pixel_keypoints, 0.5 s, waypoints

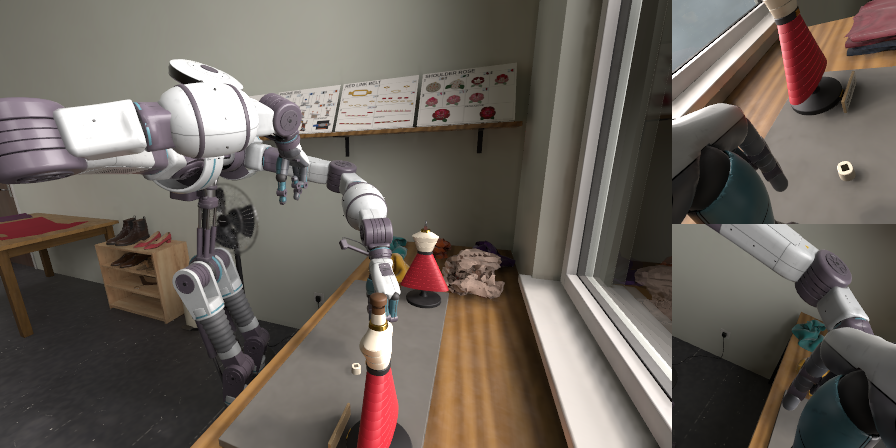R -135 -83 910, -13 94 31, 42 -23 88, 31, tips 22 22 154, 21 94 155, 9 54 92. L 113 265 831, -10 97 21, -32 -23 92, 21, tips 22 -29 153, 22 -86 155, 9 -54 93. Base. Camera 1378, -4 -97 -25

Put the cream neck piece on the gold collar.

R457395500448459496459455504t500500500i500500500m500500500 L527636423518691436522710420t499500501i500501500m500499500 B500500500
